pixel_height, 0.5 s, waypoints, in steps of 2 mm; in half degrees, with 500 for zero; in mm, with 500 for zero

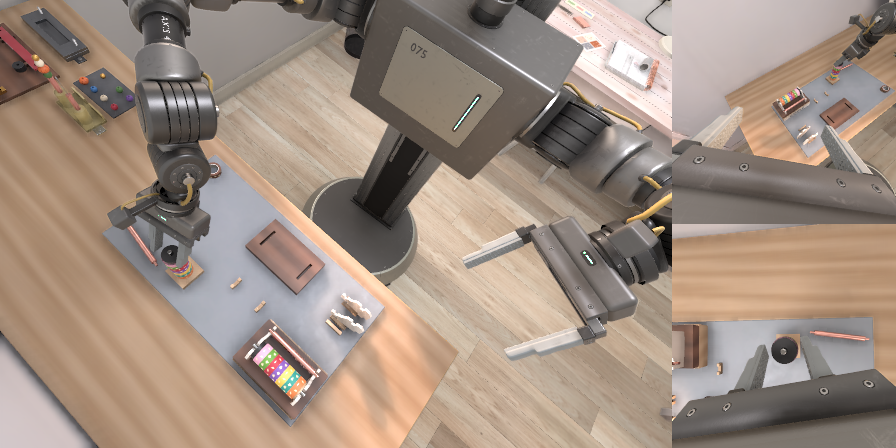R -198 629 211, -22 90 -37, -87 -1 50, 46. L 261 371 85, -72 64 -26, -11 27 96, 110. Camera 1566, 16 89 42, 98 -18 0

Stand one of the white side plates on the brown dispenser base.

R177243481500492500500 L492301598
